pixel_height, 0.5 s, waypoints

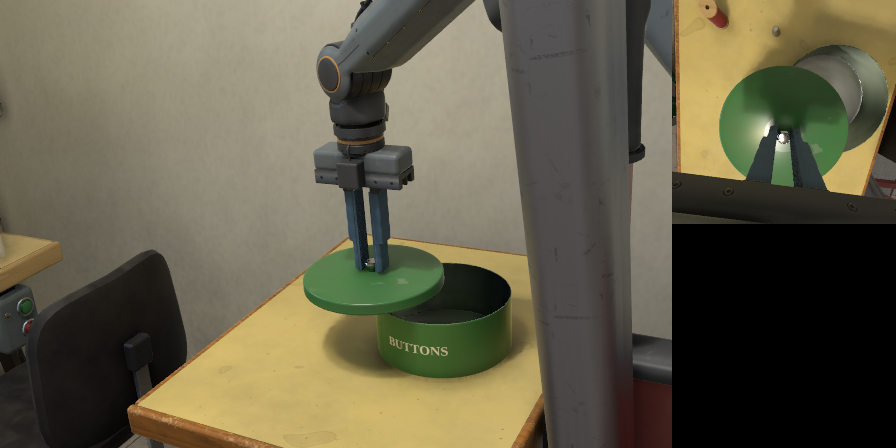R 8 485 1071, 1 100 0, 87 -1 -50, 20. Camera 629, -3 37 93, 100 9 0

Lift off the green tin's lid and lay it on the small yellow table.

R292282122500500501480
